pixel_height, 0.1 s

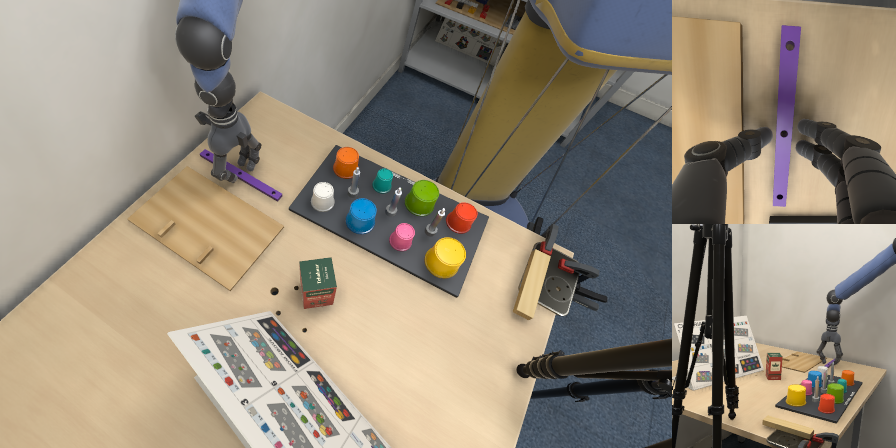R -201 754 581, 1 100 1, 53 -1 85, 31, tips 0 -26 176, 15 27 177, -15 27 178. Base. Camera 783, 6 87 49, 100 -7 0

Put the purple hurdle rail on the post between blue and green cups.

R238170024500500500499t500498501i500500501m500500501
